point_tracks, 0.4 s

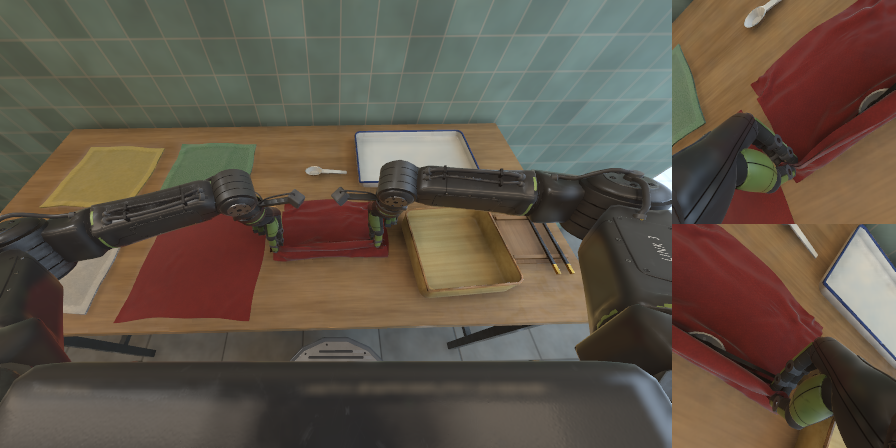R 102 37 620, 6 83 55, -2 -55 84, 0, tips 16 32 123, 23 45 124, 7 45 124, -10 43 56, -22 42 51. L -149 54 615, 5 84 54, 1 54 -84, 0, tips 14 -40 125, 24 -50 126, 5 -51 125, -10 -43 56, -22 -42 51. Base. Head 0 57. Camera 584, 0 -54 -84
0: (377.1, 195.1, 0.554)
1: (376.1, 240.2, 0.611)
2: (374.9, 235.4, 0.628)
3: (0.016, 0.032, 0.123)
4: (0.023, 0.045, 0.124)
5: (0.007, 0.045, 0.124)
6: (-0.010, 0.043, 0.056)
7: (-0.022, 0.042, 0.051)
10: (265.4, 201.9, 0.550)
11: (274.4, 247.0, 0.606)
12: (276.0, 242.1, 0.623)
13: (0.014, -0.040, 0.125)
14: (0.024, -0.050, 0.126)
15: (0.005, -0.051, 0.125)
16: (-0.010, -0.043, 0.056)
17: (-0.022, -0.042, 0.051)
base: (0.000, 0.000, 0.000)
head: (-0.002, 0.999)

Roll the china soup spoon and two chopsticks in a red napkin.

0: (376.7, 192.2, 0.564)
1: (376.0, 237.6, 0.618)
2: (374.8, 233.2, 0.635)
3: (0.016, 0.045, 0.119)
4: (0.021, 0.039, 0.121)
5: (0.005, 0.040, 0.121)
10: (266.9, 199.1, 0.562)
11: (275.3, 244.5, 0.614)
12: (276.9, 239.9, 0.631)
13: (0.017, -0.060, 0.117)
14: (0.021, -0.041, 0.122)
15: (0.006, -0.044, 0.120)
16: (-0.010, -0.042, 0.056)
17: (-0.021, -0.041, 0.051)
